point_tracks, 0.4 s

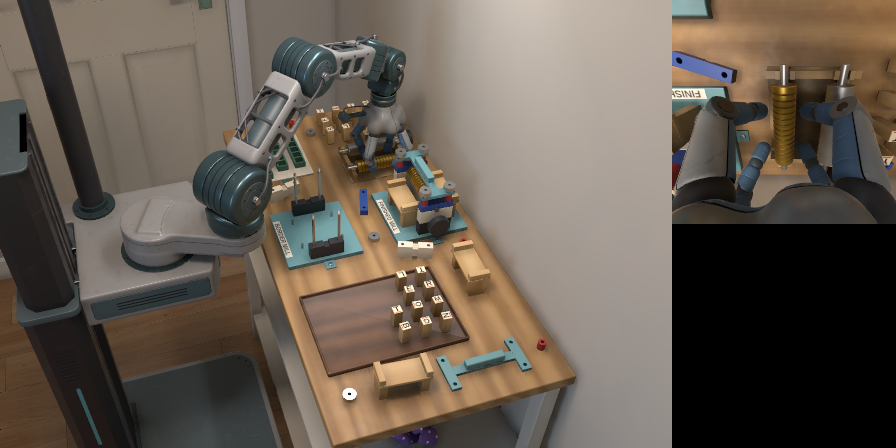R 109 -166 1795, 0 74 67, 46 -60 66, 64, tips 0 -42 157, 41 0 157, 0 42 158, -41 0 157. Base. Camera 1141, 0 -74 -68
0: (381.5, 114.1, 1.714)
1: (372.1, 164.7, 1.767)
2: (386.5, 146.2, 1.823)
3: (0.000, -0.042, 0.157)
4: (0.041, 0.000, 0.157)
5: (0.000, 0.042, 0.158)
6: (-0.041, 0.000, 0.157)
base: (0.000, 0.000, 0.000)

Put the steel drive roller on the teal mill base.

0: (381.3, 118.7, 1.723)
1: (373.3, 167.2, 1.781)
2: (385.1, 151.9, 1.827)
3: (0.000, -0.035, 0.157)
4: (0.035, 0.000, 0.157)
5: (0.000, 0.034, 0.157)
6: (-0.034, 0.000, 0.157)
